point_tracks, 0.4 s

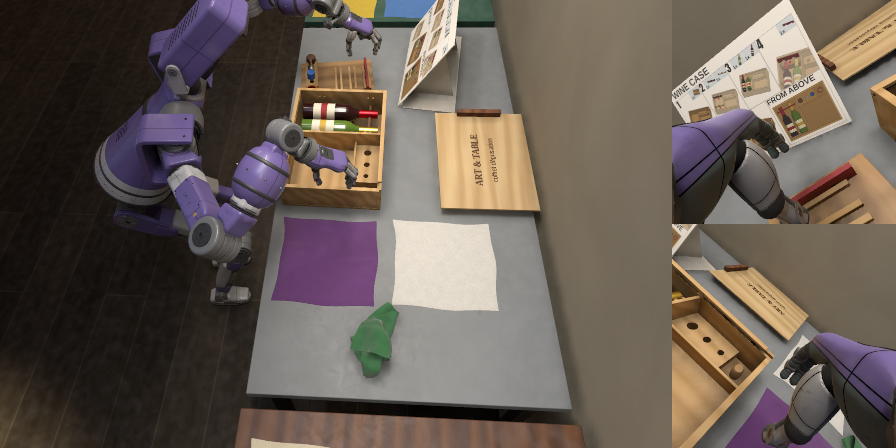R -6 -117 1311, 5 56 83, 99 -11 2, 59, tips 15 9 124, 21 84 125, 4 84 125, -12 85 122. L 91 -584 1683, 10 55 83, -99 8 7, 69, tips 15 -4 125, 24 -87 126, 6 -88 126, -10 -40 66. Base. Camera 1202, -4 -56 -83
0: (330.1, 147.2, 1.212)
1: (317.5, 180.2, 1.310)
2: (347.5, 176.9, 1.312)
3: (0.015, 0.009, 0.124)
4: (0.021, 0.084, 0.125)
5: (0.004, 0.084, 0.125)
6: (-0.012, 0.085, 0.122)
10: (359.7, 18.4, 1.584)
11: (348.8, 51.6, 1.686)
12: (375.0, 48.8, 1.680)
13: (0.015, -0.004, 0.125)
14: (0.024, -0.087, 0.126)
15: (0.006, -0.088, 0.126)
16: (-0.010, -0.040, 0.066)
base: (0.000, 0.000, 0.000)

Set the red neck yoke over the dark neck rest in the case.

0: (330.1, 147.2, 1.212)
1: (317.5, 180.2, 1.310)
2: (347.6, 176.9, 1.312)
4: (0.021, 0.083, 0.125)
6: (-0.012, 0.084, 0.122)
10: (362.8, 25.2, 1.610)
11: (354.9, 57.1, 1.712)
12: (374.5, 54.9, 1.707)
13: (0.015, -0.014, 0.125)
14: (0.024, -0.074, 0.126)
15: (0.006, -0.077, 0.126)
16: (-0.010, -0.040, 0.067)
